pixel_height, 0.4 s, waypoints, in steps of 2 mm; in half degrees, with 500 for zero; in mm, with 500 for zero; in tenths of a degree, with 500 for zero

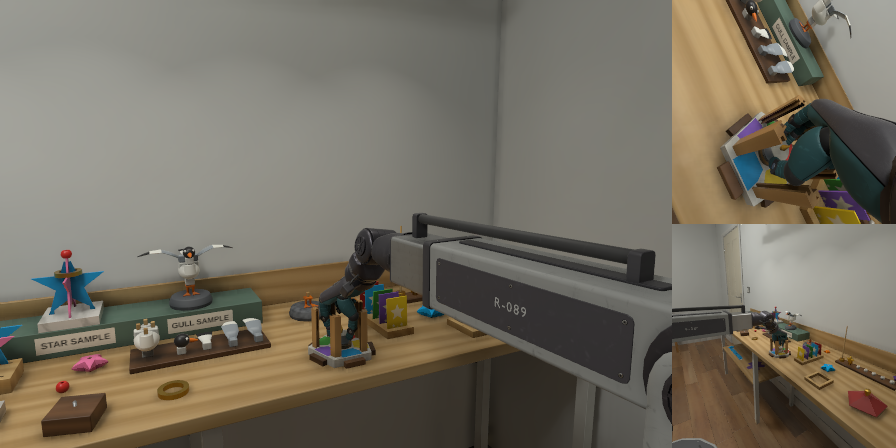R 4 366 887, 12 98 13, -76 0 64, 28, tips 15 26 122, 24 69 123, 6 68 123, -8 29 64, -17 31 57. Base. Camera 1216, 0 15 99, 100 2 0

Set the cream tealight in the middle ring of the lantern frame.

R340335420500500500486t501503500i500498500m500498500l500500502 B500500500
